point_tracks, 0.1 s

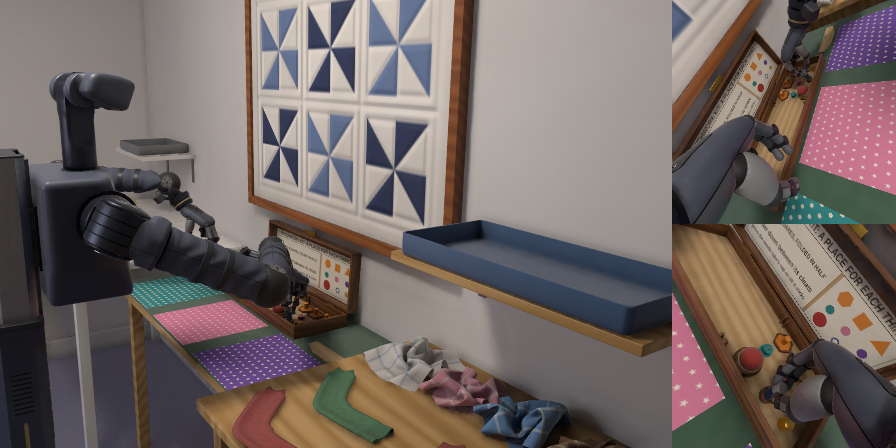R -134 235 1821, -1 97 23, 46 -20 87, 7, tips 15 37 124, 24 59 125, 6 59 125, -10 42 56, -22 42 51. L -415 75 1969, -1 97 23, -98 -6 20, 29, tips 14 -25 125, 24 -69 125, 7 -69 125, -10 -40 66, -21 -39 60. Base. Camera 705, 1 -97 -23
0: (287.5, 265.3, 1.794)
1: (285.2, 307.3, 1.809)
2: (290.2, 304.3, 1.833)
3: (0.015, 0.037, 0.124)
4: (0.024, 0.059, 0.125)
5: (0.006, 0.059, 0.125)
6: (-0.010, 0.042, 0.056)
7: (-0.022, 0.042, 0.051)
10: (198.5, 209.2, 1.942)
11: (192.6, 246.9, 1.974)
12: (207.6, 247.9, 1.964)
13: (0.014, -0.025, 0.125)
14: (0.024, -0.069, 0.125)
15: (0.007, -0.069, 0.125)
16: (-0.010, -0.040, 0.066)
17: (-0.021, -0.039, 0.060)
base: (0.000, 0.000, 0.000)

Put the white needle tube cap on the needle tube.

0: (287.5, 265.9, 1.795)
1: (285.9, 307.5, 1.813)
2: (289.6, 305.3, 1.831)
3: (0.016, 0.047, 0.121)
4: (0.023, 0.054, 0.124)
5: (0.006, 0.054, 0.123)
7: (-0.021, 0.041, 0.052)
13: (0.015, -0.025, 0.125)
